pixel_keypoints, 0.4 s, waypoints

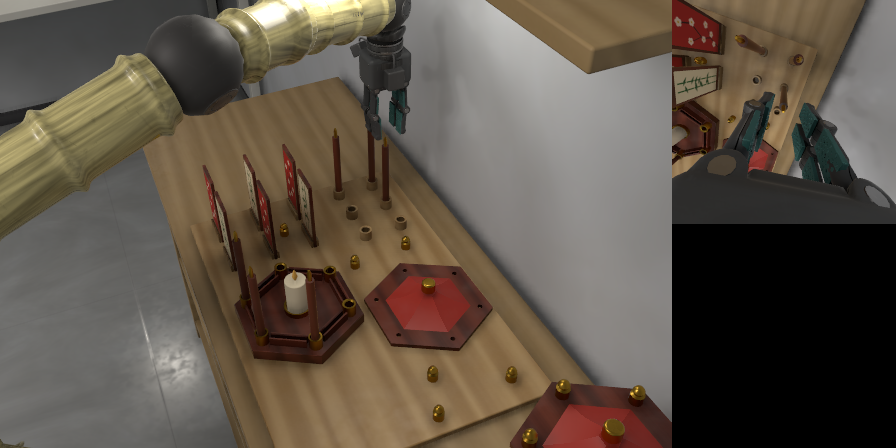R 93 -190 1390, 5 76 64, 93 -27 25, 36. Base. Camera 974, -5 -76 -65

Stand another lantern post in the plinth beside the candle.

R547319537537404537558394534 B500500500
